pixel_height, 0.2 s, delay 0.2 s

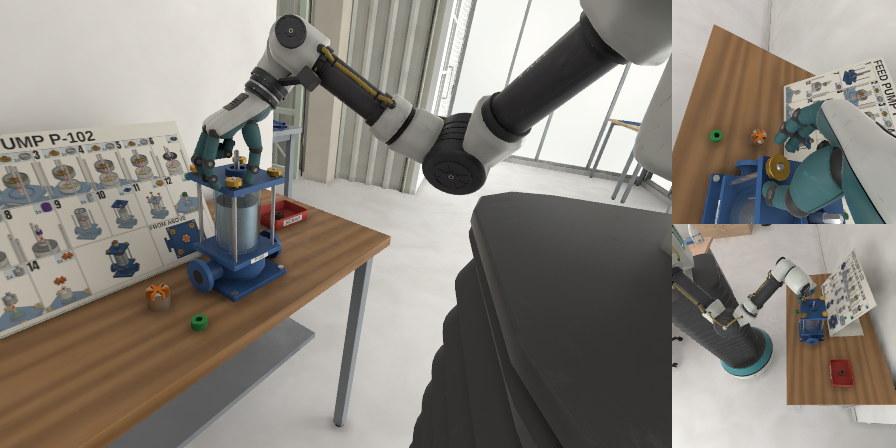R -153 204 587, 0 100 0, -83 0 -55, 41, tips 15 19 124, 24 75 125, 7 75 125, -10 40 66, -21 39 60. Base. Camera 435, 4 42 91, 99 -10 0

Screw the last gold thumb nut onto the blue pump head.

R233178230500500500501t499499500i500500500m500500500r500500500l500500500 B500500500
